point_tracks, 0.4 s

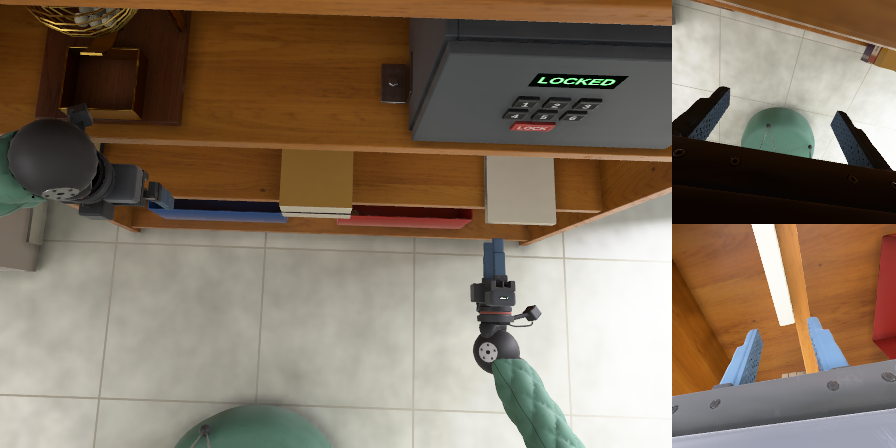R 320 46 1046, 3 -98 18, 0 18 98, 50. L -314 -35 776, 0 18 98, 100 3 0, 110. Camera 1550, 0 -18 -98
0: (494.0, 305.2, 1.025)
1: (497.7, 243.1, 1.012)
2: (487.2, 247.8, 1.080)
10: (90.3, 179.0, 0.658)
11: (170.2, 201.3, 0.776)
12: (84.3, 198.4, 0.777)

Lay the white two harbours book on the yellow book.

0: (520.1, 280.9, 1.038)
1: (524.4, 219.3, 1.025)
2: (512.4, 225.5, 1.094)
10: (90.3, 179.2, 0.659)
11: (170.3, 201.4, 0.777)
12: (84.4, 198.5, 0.777)
